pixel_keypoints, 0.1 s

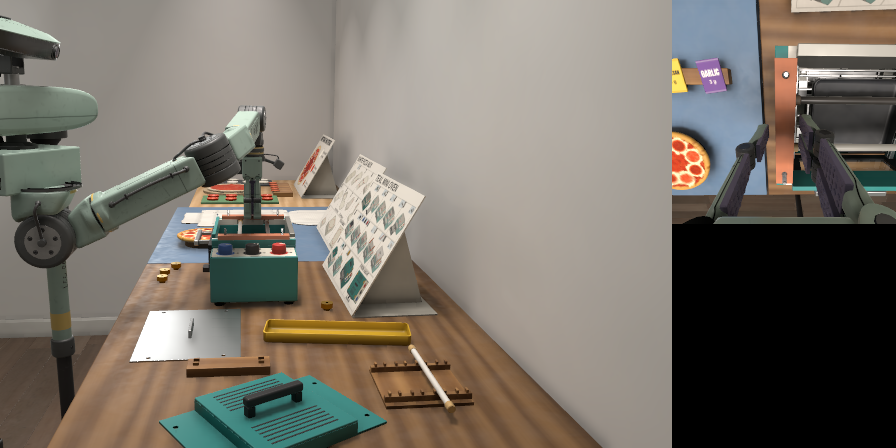R -226 -36 1747, -2 98 19, 14 19 -97, 38. Base. Camera 473, 2 -98 -20

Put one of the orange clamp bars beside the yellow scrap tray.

R416418500416480501416486501 B500500500
